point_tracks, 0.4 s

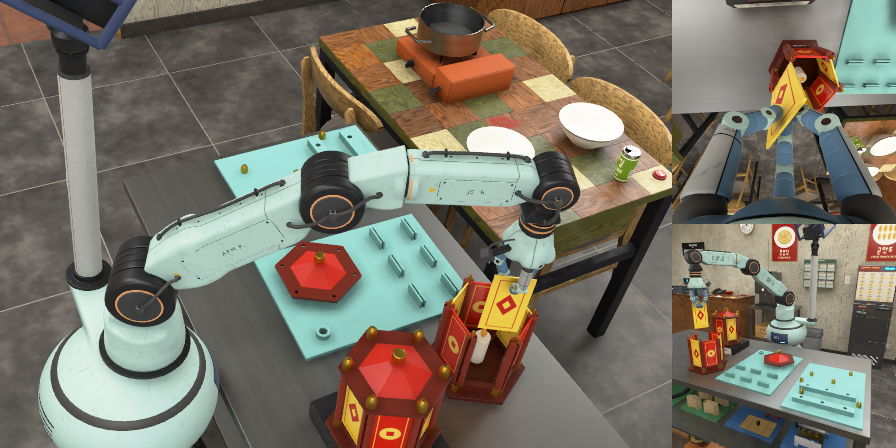R 323 107 1404, -7 69 72, 8 -72 69, 0, tips 0 -10 146, 6 4 146, -5 4 146. Base. Camera 2186, 8 -72 -69
0: (530.3, 237.4, 1.317)
1: (514.0, 286.6, 1.397)
2: (513.2, 278.1, 1.411)
3: (0.000, -0.010, 0.146)
4: (0.006, 0.004, 0.146)
5: (-0.005, 0.004, 0.146)
base: (0.000, 0.000, 0.000)

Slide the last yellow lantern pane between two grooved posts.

0: (527.7, 243.1, 1.327)
1: (511.8, 293.1, 1.404)
2: (510.7, 281.9, 1.422)
3: (0.000, 0.006, 0.138)
4: (-0.011, -0.006, 0.133)
5: (0.014, -0.008, 0.133)
